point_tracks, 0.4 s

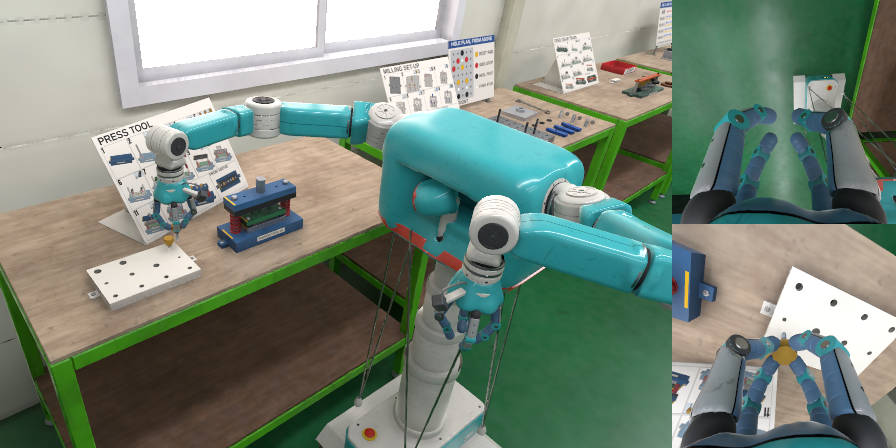R -386 2 1243, -7 85 52, -95 11 -31, 17, tips 0 -15 122, 16 0 123, 0 16 123, -15 0 122. L 210 183 850, -9 85 52, -99 -14 7, 26, tips 0 20 123, 19 0 123, 0 -19 123, -19 0 123. Base. Camera 801, 7 -85 -53
0: (170.4, 179.4, 1.181)
1: (183.1, 223.0, 1.249)
2: (167.0, 224.7, 1.238)
3: (0.000, -0.015, 0.122)
4: (0.016, 0.000, 0.123)
5: (0.000, 0.016, 0.123)
6: (-0.015, 0.000, 0.122)
10: (479.0, 275.7, 0.788)
11: (448.3, 331.7, 0.852)
12: (476.1, 336.1, 0.849)
13: (0.000, 0.020, 0.123)
14: (0.019, 0.000, 0.123)
15: (0.000, -0.019, 0.123)
16: (-0.019, 0.000, 0.123)
base: (0.000, 0.000, 0.000)

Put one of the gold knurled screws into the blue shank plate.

0: (189.9, 146.0, 1.181)
1: (198.4, 191.7, 1.247)
2: (189.0, 192.6, 1.240)
3: (0.000, 0.011, 0.103)
4: (-0.021, 0.000, 0.092)
5: (0.000, -0.021, 0.092)
6: (0.020, 0.000, 0.092)
10: (479.0, 275.8, 0.789)
11: (448.4, 331.7, 0.852)
12: (476.2, 336.1, 0.849)
13: (0.000, 0.019, 0.123)
14: (0.020, 0.000, 0.123)
15: (0.000, -0.020, 0.123)
